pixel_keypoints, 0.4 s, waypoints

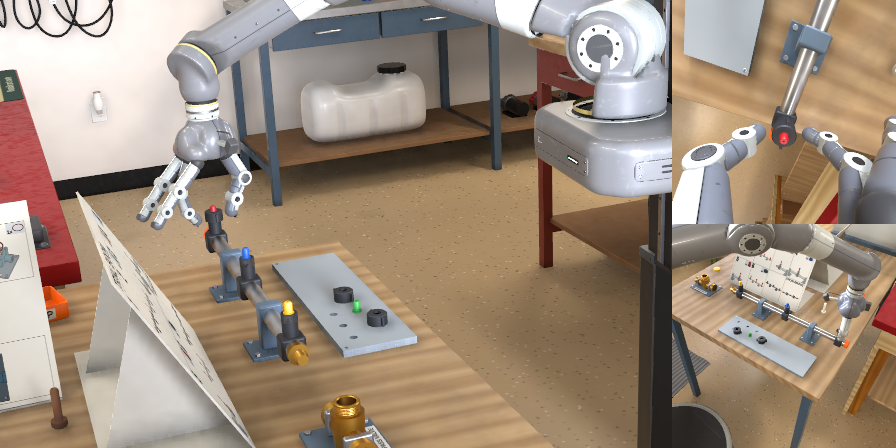R -226 -26 2058, 7 94 32, -83 23 -51, 49, tips 0 -37 176, 30 125 157, 0 35 178, -30 125 157. Base. Camera 735, -7 -95 -32

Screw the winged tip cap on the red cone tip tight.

R370384500389470506365487494t500500500i500500500m500500500r500499501 B500500500
